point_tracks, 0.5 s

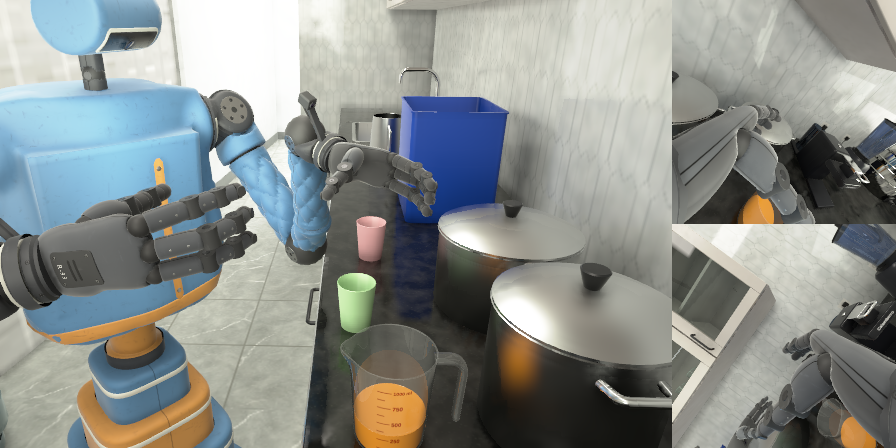R -138 -24 466, 59 -43 68, 79 14 -60, 96, tips 17 -13 122, 29 106 124, 6 107 125, -18 107 121. L 62 -41 679, 5 65 -76, -100 2 -6, 96, tips 17 27 115, 31 -120 115, 6 -121 116, -19 -121 113. Camera 548, 1 -92 -38
0: (74.8, 257.5, 0.384)
1: (159.2, 192.5, 0.501)
2: (232.9, 205.3, 0.432)
3: (0.017, -0.013, 0.122)
4: (0.029, 0.106, 0.124)
5: (0.006, 0.107, 0.125)
6: (-0.018, 0.107, 0.121)
10: (369.4, 148.7, 0.769)
11: (337.6, 194.5, 0.675)
12: (419.0, 193.4, 0.682)
13: (0.017, 0.027, 0.115)
14: (0.031, -0.120, 0.115)
15: (0.006, -0.121, 0.116)
16: (-0.019, -0.121, 0.113)

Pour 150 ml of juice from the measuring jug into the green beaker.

0: (61.5, 200.4, 0.365)
1: (152.7, 146.7, 0.481)
2: (228.6, 152.4, 0.412)
10: (369.5, 149.2, 0.770)
11: (337.7, 195.1, 0.676)
12: (419.0, 194.1, 0.682)
13: (0.017, 0.028, 0.115)
14: (0.030, -0.120, 0.115)
16: (-0.020, -0.121, 0.113)
